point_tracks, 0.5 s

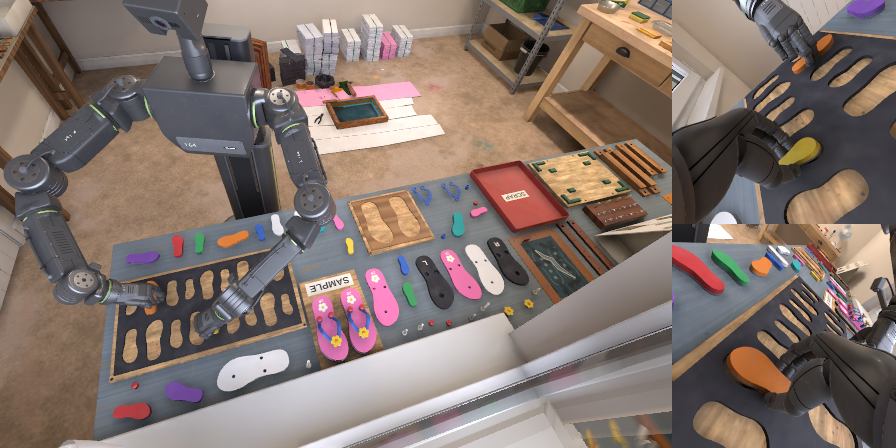R -538 221 930, -6 58 81, 96 -20 21, 27, tips 14 18 105, 20 58 105, 5 58 105, -8 35 52, -18 33 47. L -344 282 897, -7 54 84, 95 -22 22, 15, tips 13 -25 104, 20 -53 106, 5 -52 105, -8 -35 52, -18 -34 47. Base. Camera 1678, 5 -58 -81
0: (130.8, 281.3, 0.832)
1: (141.1, 301.0, 0.925)
2: (158.5, 297.0, 0.935)
3: (0.014, 0.018, 0.105)
4: (0.020, 0.058, 0.105)
5: (0.005, 0.058, 0.105)
6: (-0.008, 0.035, 0.052)
7: (-0.018, 0.033, 0.047)
10: (199.8, 310.7, 0.796)
11: (218.6, 322.0, 0.901)
12: (205.5, 325.6, 0.893)
13: (0.013, -0.025, 0.104)
14: (0.020, -0.053, 0.106)
15: (0.005, -0.052, 0.105)
16: (-0.008, -0.035, 0.052)
17: (-0.018, -0.034, 0.047)
base: (0.000, 0.000, 0.000)

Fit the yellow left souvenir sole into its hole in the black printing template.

0: (129.9, 278.3, 0.833)
1: (139.2, 300.3, 0.922)
2: (158.9, 295.7, 0.933)
3: (0.013, 0.015, 0.105)
4: (0.020, 0.062, 0.105)
5: (0.005, 0.061, 0.105)
6: (-0.008, 0.034, 0.052)
10: (199.9, 306.1, 0.800)
11: (219.8, 320.4, 0.901)
12: (204.4, 324.6, 0.892)
13: (0.013, -0.021, 0.104)
14: (0.020, -0.056, 0.106)
15: (0.005, -0.056, 0.106)
